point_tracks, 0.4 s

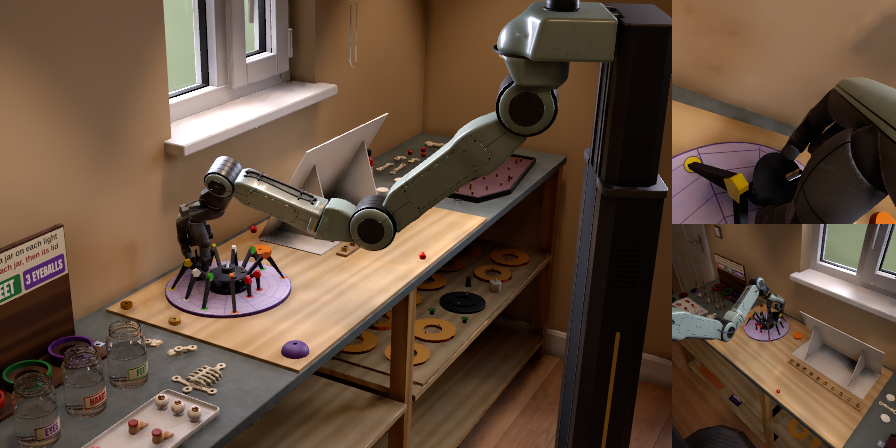R -327 84 2240, 3 93 36, -61 -27 75, 32, tips 18 21 149, 19 89 149, 8 54 76, -13 52 67. Base. Camera 979, 1 -93 -37
0: (190.9, 210.6, 2.197)
1: (200.6, 262.1, 2.221)
2: (189.5, 255.5, 2.259)
3: (0.018, 0.021, 0.149)
4: (0.019, 0.089, 0.149)
5: (0.008, 0.054, 0.076)
6: (-0.013, 0.052, 0.067)
base: (0.000, 0.000, 0.000)

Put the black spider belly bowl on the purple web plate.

0: (191.3, 216.6, 2.202)
1: (199.2, 266.9, 2.232)
2: (191.4, 262.2, 2.259)
3: (0.019, 0.027, 0.148)
4: (0.020, 0.084, 0.149)
